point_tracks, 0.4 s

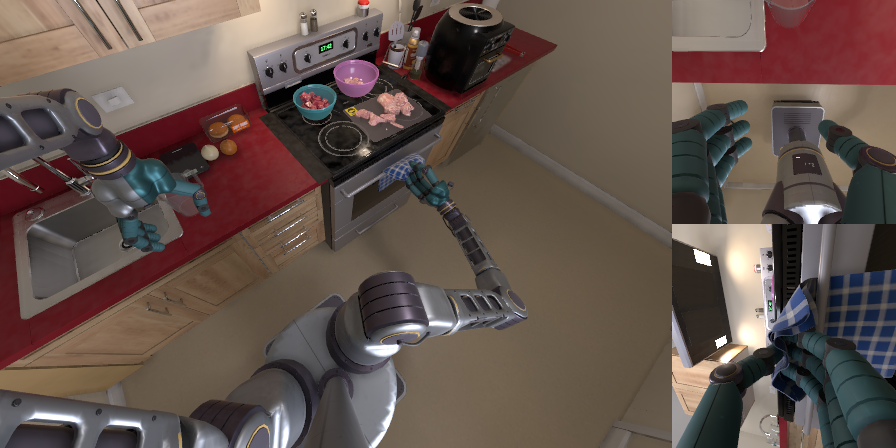R 383 -281 1183, -56 -80 21, -12 34 93, 1, tips 0 -13 232, 37 5 233, 0 16 237, -37 6 233. L -464 -5 698, -1 50 86, 80 -51 31, 120, tips 0 76 232, 37 -73 234, 0 -73 235, -37 -73 234. Camera 1747, 0 -49 -87
0: (427.3, 185.0, 1.157)
1: (412.7, 165.4, 1.173)
2: (411.0, 167.7, 1.193)
3: (0.000, -0.013, 0.232)
4: (0.037, 0.005, 0.233)
5: (0.000, 0.016, 0.237)
6: (-0.037, 0.006, 0.233)
10: (150.5, 197.1, 0.595)
11: (200.6, 209.5, 0.720)
12: (152.6, 234.0, 0.676)
13: (0.000, 0.076, 0.232)
14: (0.037, -0.073, 0.234)
15: (0.000, -0.073, 0.235)
16: (-0.037, -0.073, 0.234)

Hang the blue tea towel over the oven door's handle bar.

0: (426.8, 195.2, 1.204)
1: (411.9, 177.0, 1.224)
2: (410.3, 179.1, 1.242)
3: (0.000, -0.003, 0.228)
4: (0.037, 0.004, 0.233)
5: (0.000, 0.005, 0.233)
10: (150.7, 196.9, 0.595)
11: (200.8, 209.4, 0.720)
12: (152.6, 233.9, 0.676)
13: (0.000, 0.076, 0.231)
15: (0.000, -0.074, 0.235)
